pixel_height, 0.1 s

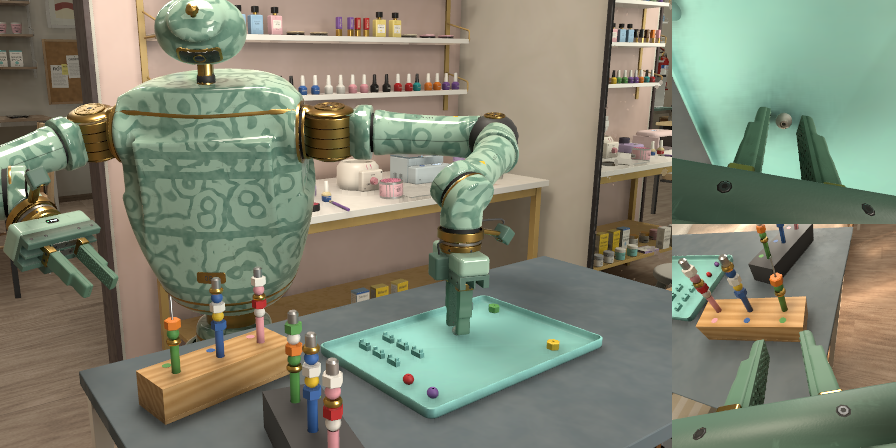R -320 267 810, 73 50 -46, -53 -1 -85, 30. L 186 385 946, 1 100 1, 22 1 -97, 26. Base. Camera 410, 0 23 97, 100 1 0

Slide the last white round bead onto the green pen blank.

R095281143 L456325018500500500500 B500500500
